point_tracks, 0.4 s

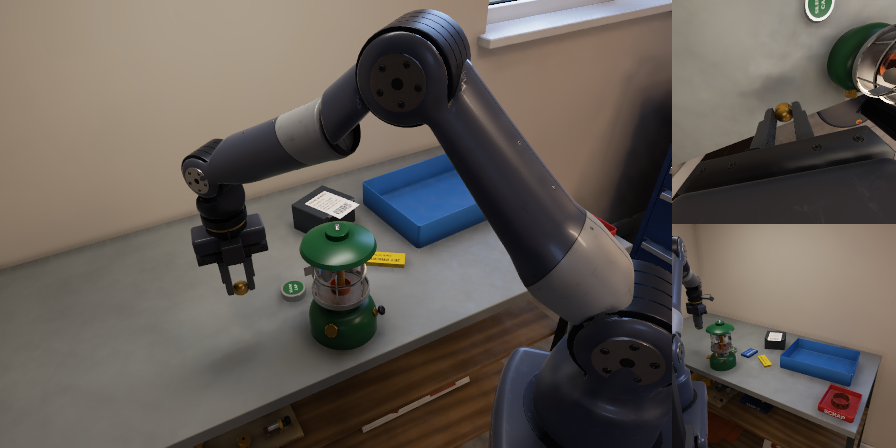R -164 102 819, 6 82 58, 95 -22 22, 25. Base. Camera 710, -6 -82 -57
0: (225.9, 225.9, 0.749)
1: (226.0, 286.3, 0.814)
2: (252.0, 279.8, 0.823)
base: (0.000, 0.000, 0.000)

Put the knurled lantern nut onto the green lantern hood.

0: (248.2, 173.8, 0.715)
1: (248.4, 241.4, 0.778)
2: (271.2, 235.3, 0.788)
